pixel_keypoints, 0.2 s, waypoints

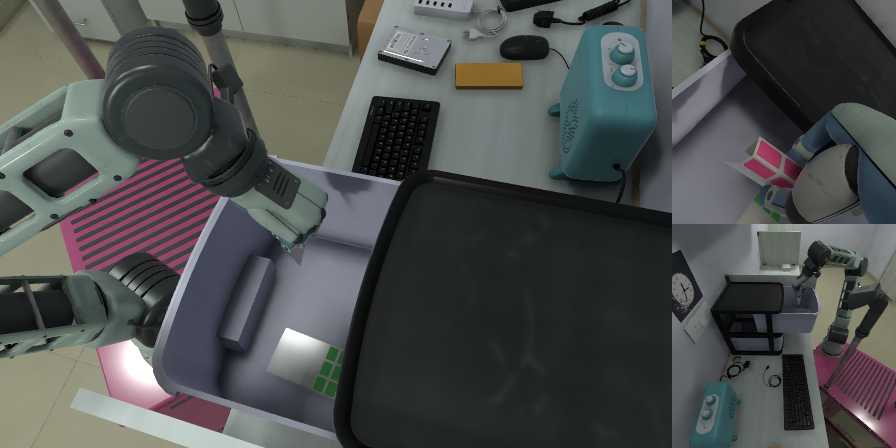R -45 3 568, -7 45 89, 95 29 -7, 0, tips 14 31 103, 15 42 104, 5 37 53, -8 36 47, -19 35 43. Camera 910, -10 -49 -87

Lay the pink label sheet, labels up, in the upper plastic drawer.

R468455563445520550464531554t500505498i500496498m500500501r500500500l500500500
